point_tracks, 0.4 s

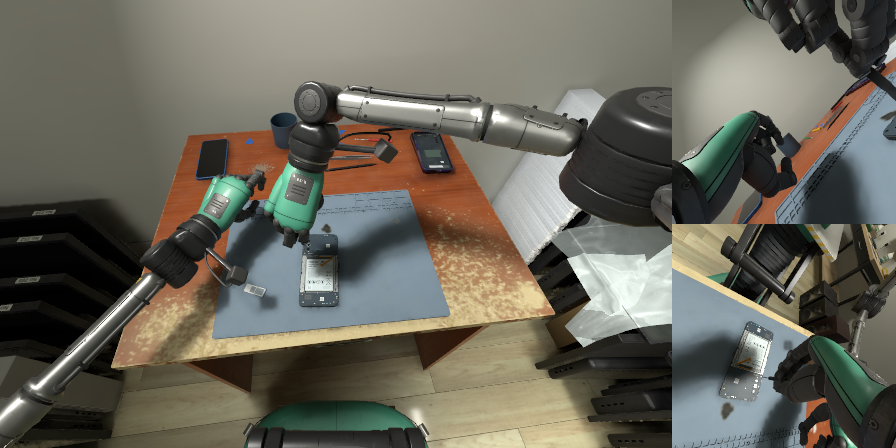R -60 14 501, -13 41 90, -29 86 -43, 0, tips 15 36 125, 21 47 122, 4 52 123, -9 33 67, -19 34 62. L -161 -63 592, 24 -21 95, -37 88 29, 11, tips 17 -29 106, 18 -65 108, 7 -44 74, -10 -40 66, -21 -39 60. Base. Head 0 44. Camera 1257, 0 -60 -80
0: (303.7, 198.3, 0.393)
1: (303.6, 226.2, 0.506)
2: (299.8, 235.9, 0.497)
3: (0.015, 0.036, 0.125)
4: (0.021, 0.047, 0.122)
5: (0.004, 0.052, 0.123)
6: (-0.009, 0.033, 0.067)
7: (-0.019, 0.034, 0.062)
10: (224.0, 200.6, 0.478)
11: (257.0, 199.8, 0.596)
12: (261.2, 186.6, 0.588)
13: (0.017, -0.029, 0.106)
14: (0.018, -0.065, 0.108)
15: (0.007, -0.044, 0.074)
16: (-0.010, -0.040, 0.066)
17: (-0.021, -0.039, 0.060)
base: (0.000, 0.000, 0.000)
head: (0.003, 0.766)

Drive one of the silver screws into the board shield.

0: (302.1, 200.4, 0.394)
1: (304.2, 227.3, 0.507)
2: (299.5, 236.7, 0.499)
3: (0.015, 0.041, 0.123)
4: (0.021, 0.046, 0.121)
5: (0.004, 0.050, 0.122)
6: (-0.009, 0.032, 0.068)
7: (-0.019, 0.033, 0.063)
10: (224.0, 200.6, 0.478)
11: (256.9, 199.9, 0.597)
12: (261.2, 186.5, 0.588)
13: (0.017, -0.028, 0.106)
head: (0.004, 0.766)
